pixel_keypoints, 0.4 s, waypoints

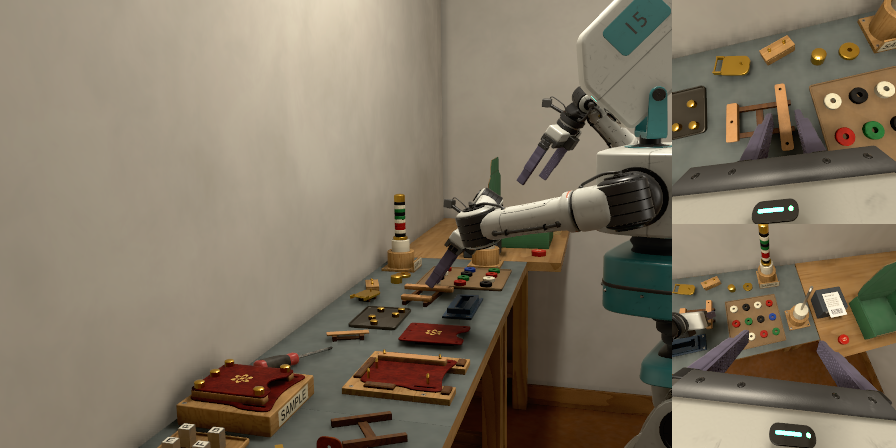R 561 -133 1992, -40 77 50, 66 -14 74, 128. L 263 150 1884, -48 79 38, 43 -16 89, 40. Base. Camera 1338, -4 -99 -16

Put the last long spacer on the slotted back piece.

R719377500 L620533500598583493595587508
